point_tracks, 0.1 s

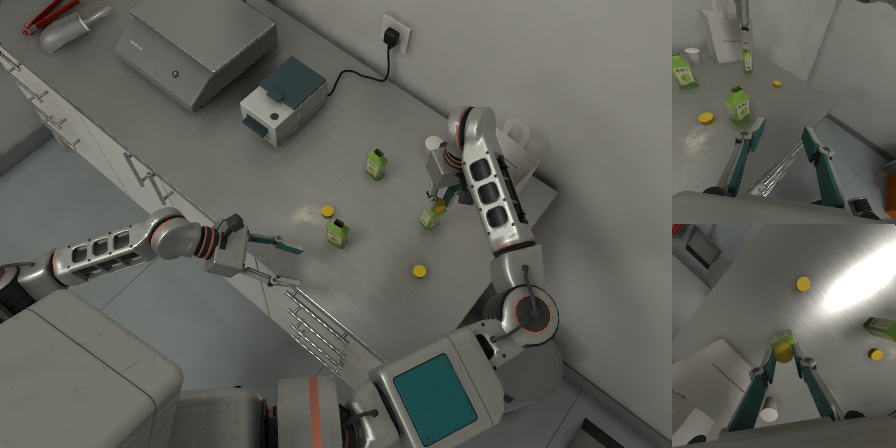R 229 -50 1208, -5 45 89, -96 24 -17, 30. L -91 87 1148, 85 27 45, -5 90 -44, 64. Camera 1175, 4 -44 -90
0: (451.4, 171.5, 1.101)
1: (448.7, 197.8, 1.212)
2: (428.1, 203.0, 1.204)
10: (238.8, 250.7, 1.095)
11: (290.3, 283.3, 1.130)
12: (293.5, 246.3, 1.167)

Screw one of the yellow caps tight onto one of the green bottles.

0: (465.1, 165.5, 1.119)
1: (459.7, 191.3, 1.231)
2: (444.3, 196.8, 1.223)
10: (238.8, 250.7, 1.095)
11: (290.2, 283.4, 1.130)
12: (293.5, 246.3, 1.167)
